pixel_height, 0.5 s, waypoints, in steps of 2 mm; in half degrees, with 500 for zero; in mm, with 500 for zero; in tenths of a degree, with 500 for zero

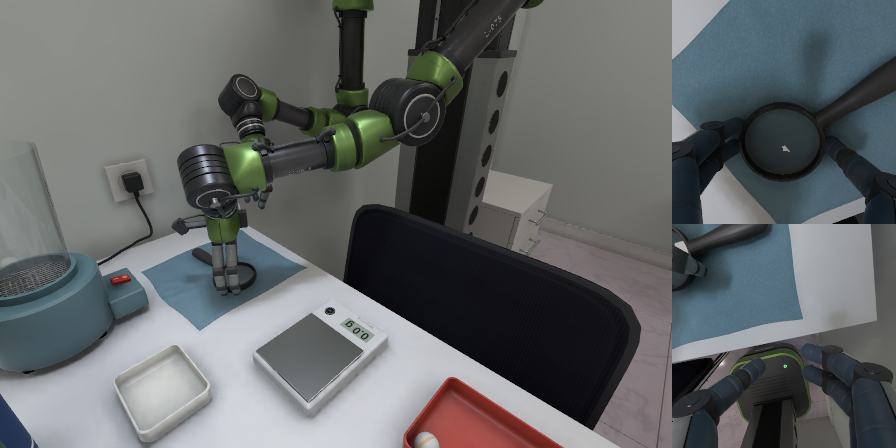R -190 334 743, -7 100 -8, -63 2 78, 33, tips 0 -26 145, 12 25 146, -12 25 146. L -204 402 542, -1 100 -1, -18 1 98, 77, tips 0 47 145, 12 -46 147, -12 -48 146. Base. Camera 1181, 0 47 88, 100 0 0

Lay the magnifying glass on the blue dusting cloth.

R255198424500500500499t500500500i500500500m500500500 L231272389500500500514t500508500i500494500m500494500 B500500500
